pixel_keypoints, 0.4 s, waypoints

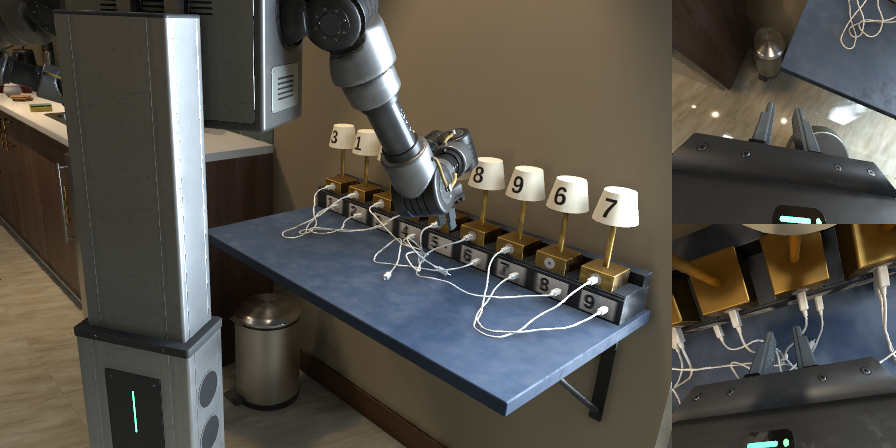R 278 -4 1511, 26 81 52, 61 28 -74, 25. L -474 -129 1546, 34 64 69, 77 23 -60, 25. Base. Camera 604, 3 -94 -33

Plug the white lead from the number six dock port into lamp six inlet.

R529449537538500536548508536 L289373500 B500500500
